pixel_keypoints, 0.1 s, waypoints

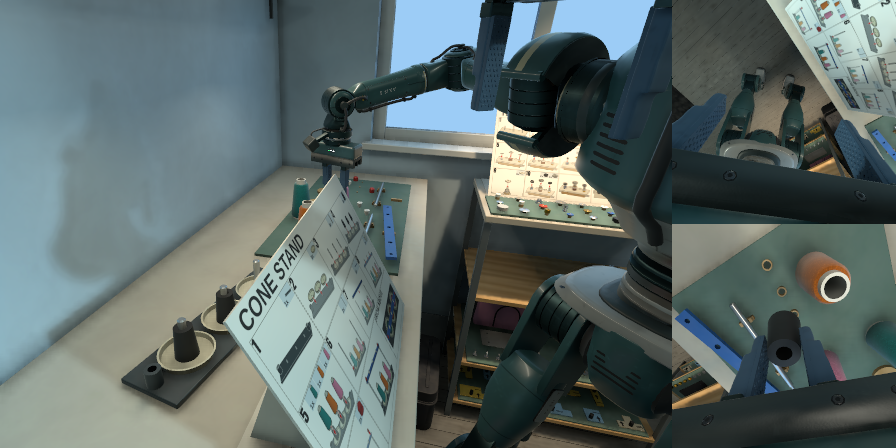R -2 -78 931, -3 90 44, -88 -23 41, 31. L 160 -90 294, -3 91 42, -46 -39 80, 110. Base. Camera 1295, 3 -91 -42

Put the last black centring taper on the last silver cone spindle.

R491377472499456474482450472 L755092500 B500500500
